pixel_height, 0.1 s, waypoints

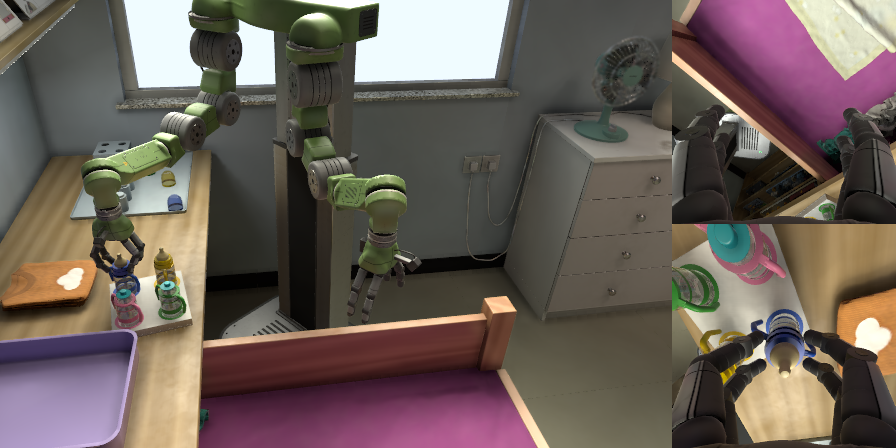R -529 864 1126, 0 100 0, -100 0 2, 43, tips 19 -30 146, 18 30 146, -18 30 146, -18 -30 146. L 114 783 928, 0 100 0, -58 0 -81, 126, tips 18 74 147, 18 -74 147, -18 -74 147, -18 74 147. Base. Camera 977, 2 54 84, 100 -3 0

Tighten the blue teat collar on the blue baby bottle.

R120262115500500500477t500511500i500489500m500488500r500511500 L376295194500500500500 B500500500
